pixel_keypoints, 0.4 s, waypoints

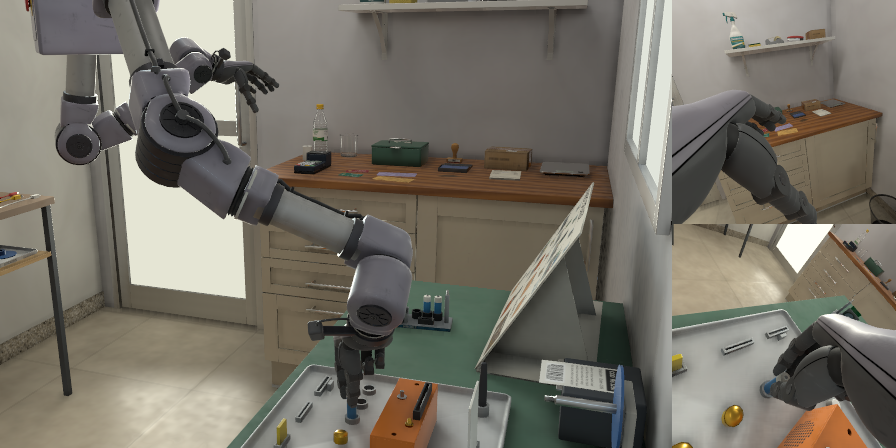R 22 250 999, 1 97 26, -18 -25 95, 7, tips 15 36 125, 21 58 125, 5 58 125, -11 40 65, -27 38 59. L -183 -323 1718, 62 71 34, -31 62 -72, 96, tips 15 13 123, 26 -106 124, 5 -107 125, -16 -106 122, -40 -102 103. Base. Camera 550, -1 -97 -26

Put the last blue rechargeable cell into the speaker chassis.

R515622498516740501514731494t502515495i499493497m500494497r500500496l500500496 L396253500418326500436293500t499500500i500501500m500501500 B500500500
